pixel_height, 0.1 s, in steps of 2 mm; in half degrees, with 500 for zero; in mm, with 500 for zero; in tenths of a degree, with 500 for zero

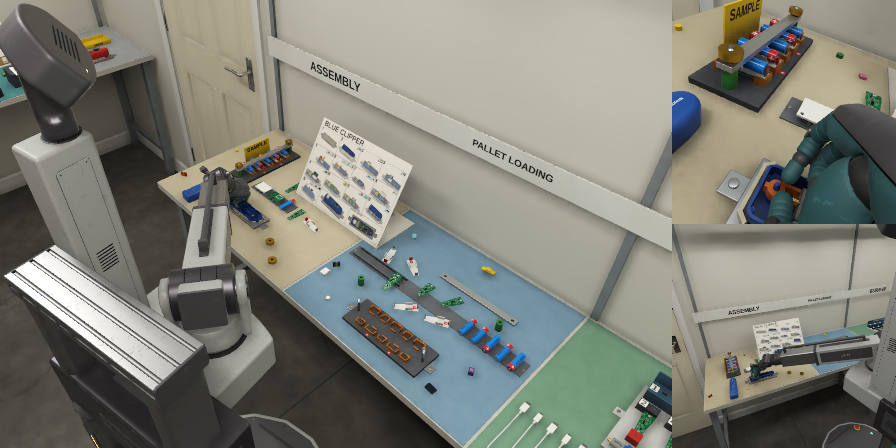R -384 1220 1591, -30 92 26, 70 3 71, 0, tips 18 35 104, 19 59 104, 6 34 81, -8 30 74, -18 31 66. Base. Camera 2065, -1 65 76, 100 1 0

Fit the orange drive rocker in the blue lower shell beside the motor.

R232197423t500497501i499503501m500500501r500500500l501500500
